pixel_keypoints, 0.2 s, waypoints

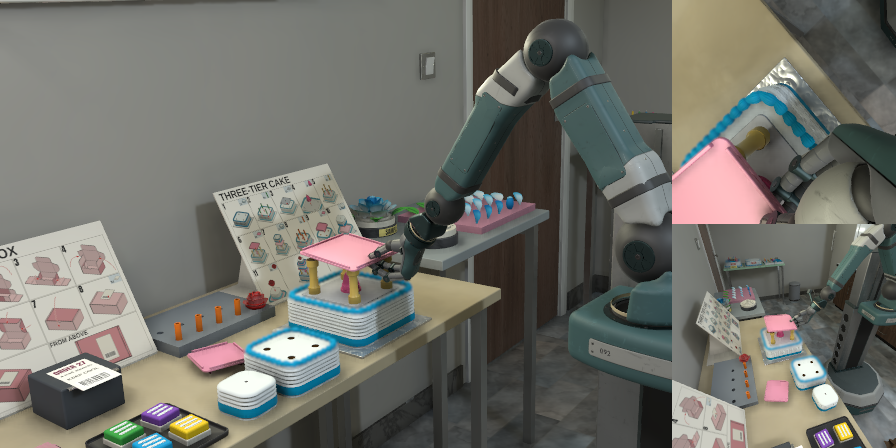R 81 75 1648, -77 5 63, 27 93 25, 0, tips 15 38 124, 23 53 125, 6 52 125. Base. Camera 1413, -5 -97 -25

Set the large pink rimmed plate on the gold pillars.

R586550499537545498539558498t502514495i499490496m499494497 B500500500
